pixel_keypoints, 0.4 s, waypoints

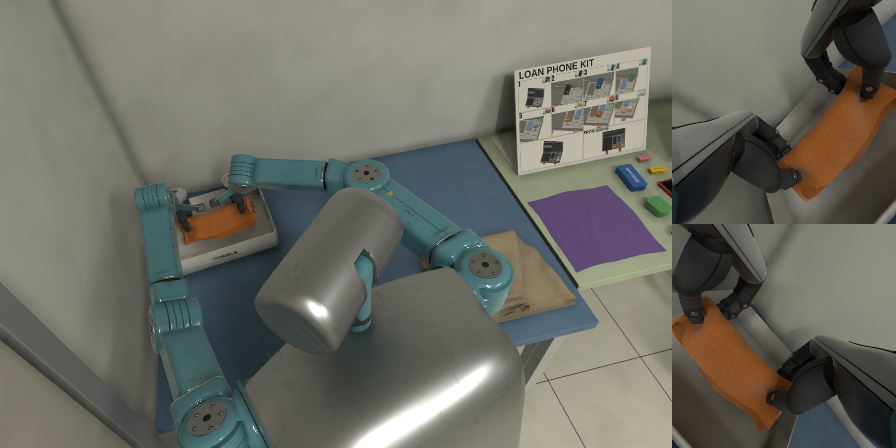R -257 -50 1246, 5 65 76, -48 -65 59, 17, tips 16 29 125, 21 61 126, 4 61 126. L -387 -7 1219, 5 65 76, 23 74 -64, 16, tips 15 -26 125, 22 -58 126, 4 -57 125. Base. Camera 1781, -6 -66 -75

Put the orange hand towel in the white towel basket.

R391423508403475513400467505t500505499i500496499m500497499 L335448507350499512349490504t501496499i500502499m500501500 B499500500
